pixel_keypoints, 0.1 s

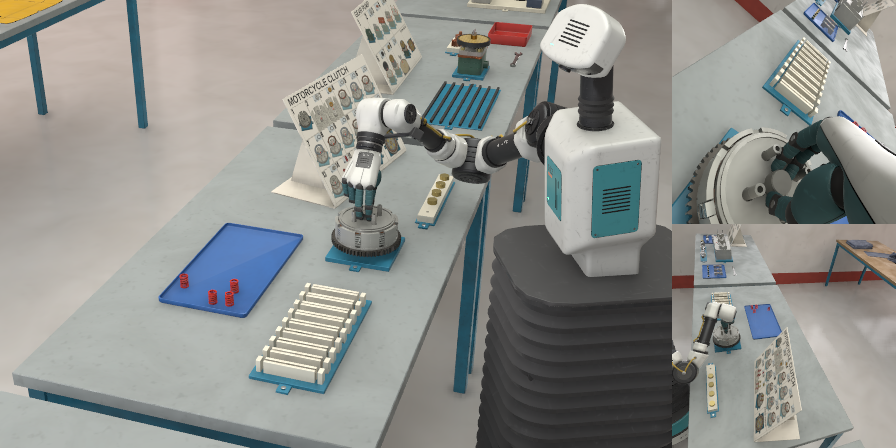R 71 -26 2093, -1 88 47, -29 44 -85, 18, tips 15 30 124, 24 63 125, 6 63 125, -10 43 56, -22 42 51. Base. Camera 1054, 1 -88 -47

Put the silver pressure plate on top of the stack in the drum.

R531409500531478497529485503t501510497i499494498m500495498r500500500l501499501 B500500500
